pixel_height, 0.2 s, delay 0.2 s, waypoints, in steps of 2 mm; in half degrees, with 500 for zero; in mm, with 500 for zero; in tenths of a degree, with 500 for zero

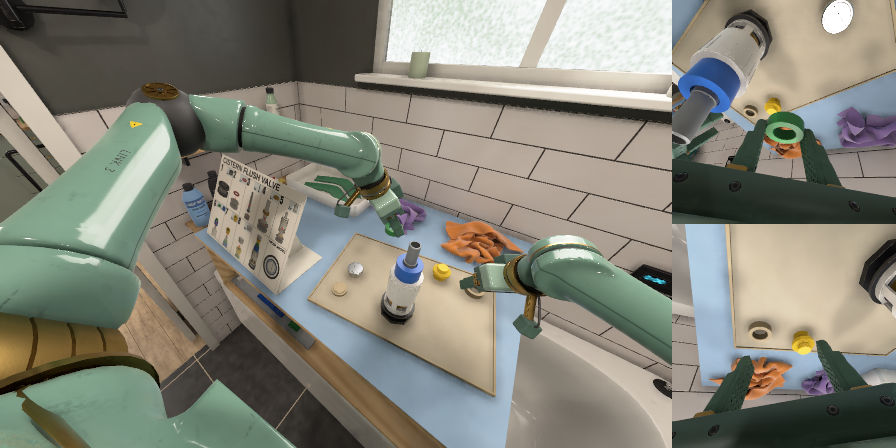R 336 428 310, 5 87 49, -100 2 7, 74. L 140 339 416, 48 87 10, -22 1 97, 40. Base. Camera 1443, 0 63 78, 100 0 0

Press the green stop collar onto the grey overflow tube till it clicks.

R483284507 L403216575499500501490 B500500500
